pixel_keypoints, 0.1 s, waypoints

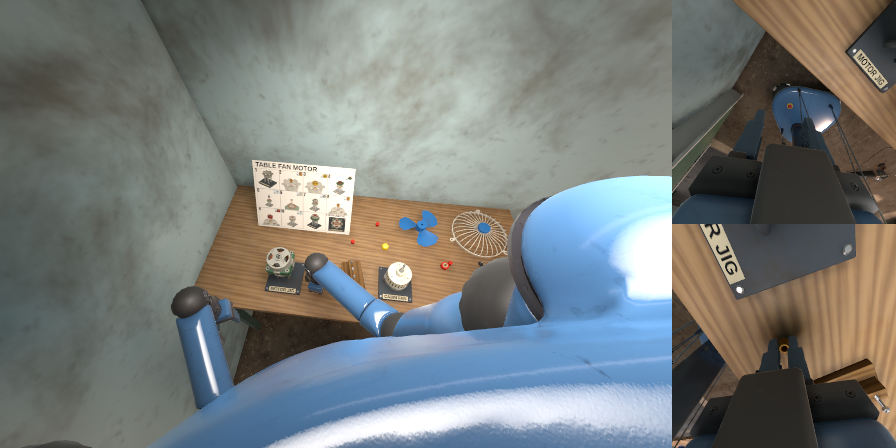R -63 248 949, -1 54 84, 24 -82 52, 14. L -342 305 764, 0 54 84, 93 -31 19, 52. Base. Camera 1757, 0 -54 -84

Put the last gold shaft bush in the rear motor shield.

R477570467480591475481584467 L374630500402637499379649500 B501500500
